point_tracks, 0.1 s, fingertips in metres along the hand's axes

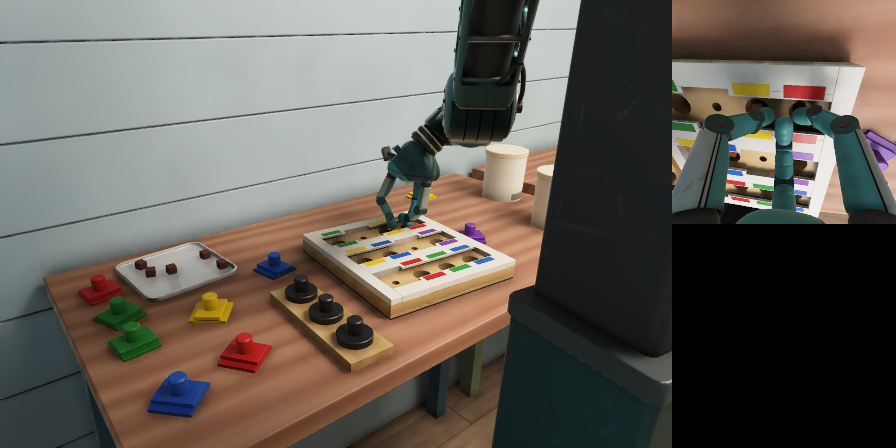R 134 0 997, -12 94 31, 99 11 5, 18, tips 0 -21 152, 17 10 152, 9 -5 135. Base. Camera 411, 0 -93 -37
0: (414.0, 162.9, 0.960)
1: (394.0, 221.8, 0.996)
2: (412.9, 224.0, 0.998)
3 thumb: (0.000, -0.021, 0.152)
4 index: (0.017, 0.010, 0.152)
5 middle: (0.009, -0.005, 0.135)
base: (0.000, 0.000, 0.000)

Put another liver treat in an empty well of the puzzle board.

0: (413.8, 160.5, 0.960)
1: (394.0, 219.6, 0.996)
2: (414.1, 221.7, 0.998)
3 thumb: (0.000, -0.022, 0.152)
4 index: (0.021, 0.012, 0.153)
